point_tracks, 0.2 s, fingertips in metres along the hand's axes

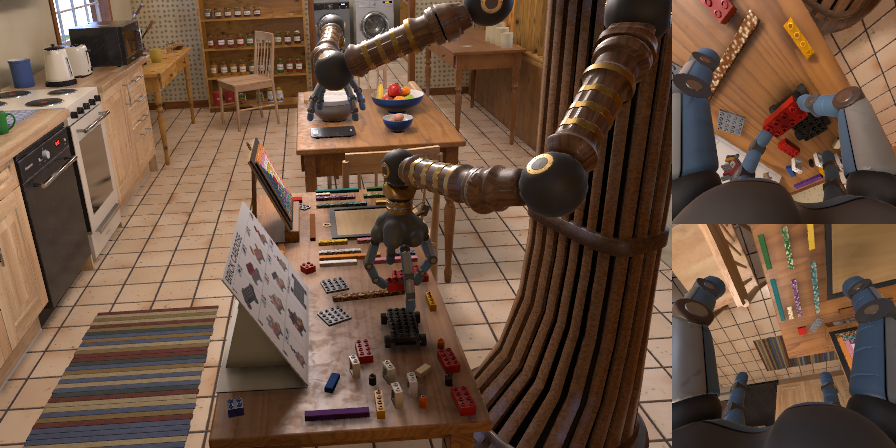R 4 -397 2262, 4 92 39, -83 25 -50, 195, tips 0 -110 179, 109 0 179, 0 109 179, -109 0 179. L 152 134 1530, 4 92 39, 99 -8 9, 57, tips 0 39 177, 116 0 177, 0 -38 177, -116 0 177. Base. Camera 1598, -4 -92 -39
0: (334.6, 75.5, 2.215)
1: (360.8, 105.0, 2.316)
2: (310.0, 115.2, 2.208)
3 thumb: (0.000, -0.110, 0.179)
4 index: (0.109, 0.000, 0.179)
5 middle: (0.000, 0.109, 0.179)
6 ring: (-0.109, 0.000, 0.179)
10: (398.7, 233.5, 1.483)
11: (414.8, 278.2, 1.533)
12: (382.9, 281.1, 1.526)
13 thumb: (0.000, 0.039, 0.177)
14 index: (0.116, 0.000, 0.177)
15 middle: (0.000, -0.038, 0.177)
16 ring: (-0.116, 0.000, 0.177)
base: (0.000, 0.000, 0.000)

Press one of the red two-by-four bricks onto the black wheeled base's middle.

0: (334.6, 75.6, 2.215)
1: (360.8, 105.1, 2.316)
2: (310.0, 115.3, 2.208)
10: (400.1, 246.8, 1.449)
11: (414.1, 292.8, 1.496)
12: (387.3, 294.6, 1.494)
13 thumb: (0.000, 0.019, 0.168)
14 index: (0.115, 0.000, 0.177)
15 middle: (0.000, -0.008, 0.163)
